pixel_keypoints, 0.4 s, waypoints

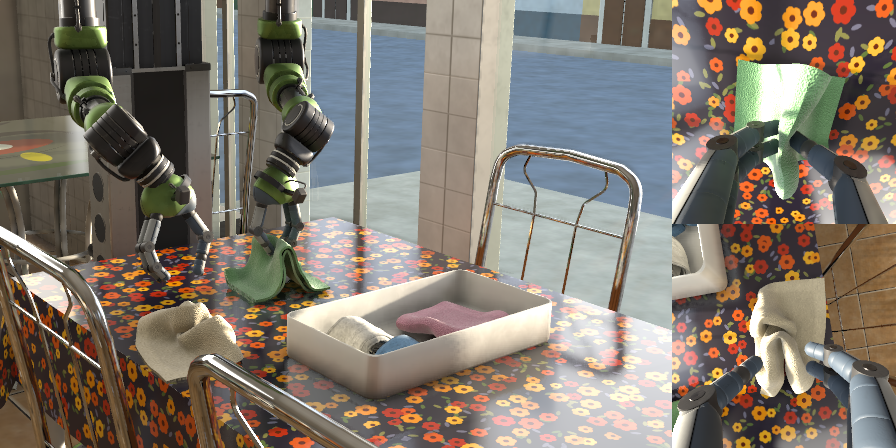R -251 72 1581, 16 99 0, -83 13 -55, 46, tips 0 -32 146, 12 31 146, -12 31 147. L -113 43 1863, -1 97 26, -83 13 -55, 5, tips 0 12 145, 12 -10 146, -12 -10 145. Base. Camera 1391, 2 -96 -26

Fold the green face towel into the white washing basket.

R332456500363561501324571499t500500500i500500500m500500500 L449388486445483487453481486t500474485i500520491m500519491 B500500500
